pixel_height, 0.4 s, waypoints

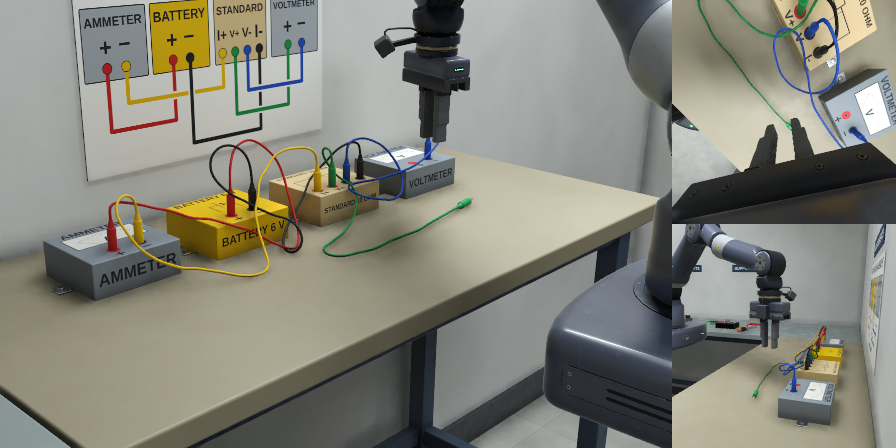R 153 337 1401, 0 100 1, -52 -1 86, 22. Camera 472, 0 33 94, 100 -1 0

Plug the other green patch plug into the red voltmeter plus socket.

R452151099525463470500
